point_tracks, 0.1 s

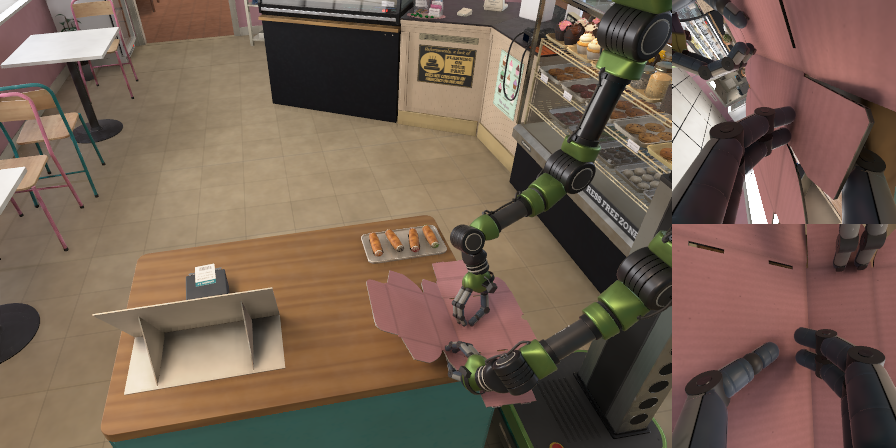R 374 273 1409, -24 97 5, -91 -20 -35, 14, tips 0 -13 143, 12 18 146, -12 18 147. L 308 333 1315, -29 -27 92, -34 92 16, 0, tips 0 18 145, 12 2 144, -12 1 145. Base. Camera 1123, -4 -79 -62
0: (477.6, 278.7, 1.403)
1: (471.9, 320.4, 1.415)
2: (462.1, 318.8, 1.403)
3: (0.000, -0.013, 0.143)
4: (0.012, 0.018, 0.146)
5: (-0.012, 0.018, 0.147)
10: (476.4, 374.0, 1.205)
11: (450.1, 352.4, 1.317)
12: (453.0, 345.7, 1.313)
13: (0.000, 0.018, 0.145)
14: (0.012, 0.002, 0.144)
15: (-0.012, 0.001, 0.145)
base: (0.000, 0.000, 0.000)

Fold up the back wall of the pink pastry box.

0: (477.1, 280.8, 1.408)
1: (473.1, 322.5, 1.424)
2: (458.9, 320.1, 1.407)
3: (0.000, -0.029, 0.149)
4: (0.012, 0.017, 0.147)
5: (-0.012, 0.018, 0.146)
10: (476.1, 373.7, 1.205)
11: (449.9, 352.1, 1.317)
12: (452.8, 345.4, 1.314)
13: (0.000, 0.010, 0.142)
14: (0.012, 0.002, 0.143)
15: (-0.012, 0.002, 0.144)
